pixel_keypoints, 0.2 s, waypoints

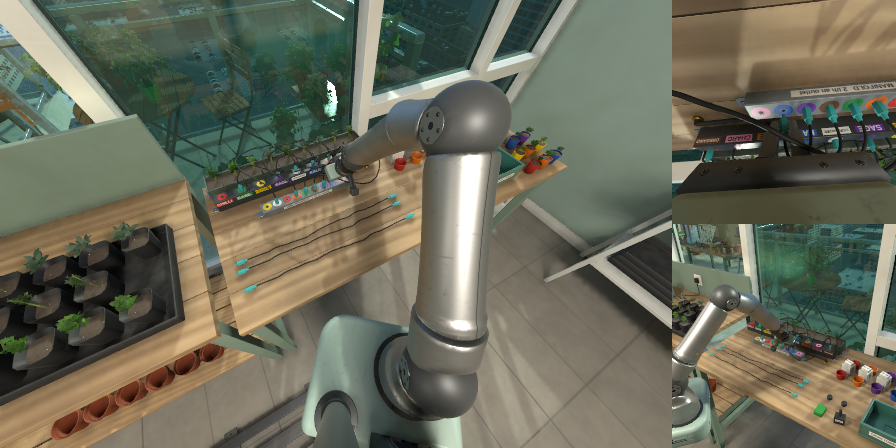R -6 -178 838, -26 5 96, -89 38 -26, 13. Base. Head 11 56. Camera 666, 0 -56 -83

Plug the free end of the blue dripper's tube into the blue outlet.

R506414508499427505494429509 B500500500 E501500
